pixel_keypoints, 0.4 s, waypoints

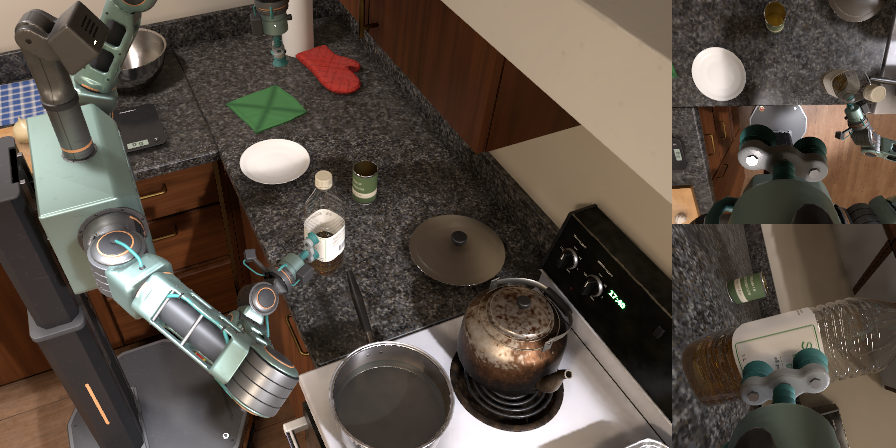R -49 48 1434, 60 -58 56, -1 -70 -71, 0. L -119 -351 1340, 7 73 68, 14 67 -73, 40. Camera 1192, 0 -70 -72

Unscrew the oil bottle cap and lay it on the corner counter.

R443575503476530503476521503 L435169503444261503442240503
